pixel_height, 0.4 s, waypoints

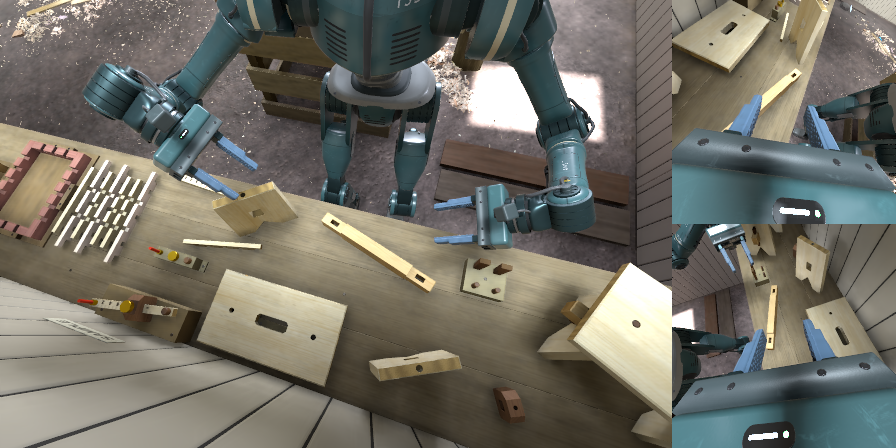R -208 455 254, 68 64 -36, -43 -6 -90, 52. L 158 604 213, -83 55 11, 8 -8 99, 60. Base. Camera 826, -9 94 34, 100 9 0

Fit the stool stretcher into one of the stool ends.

R221188305505455528500 L390237134485543475500 B500500500
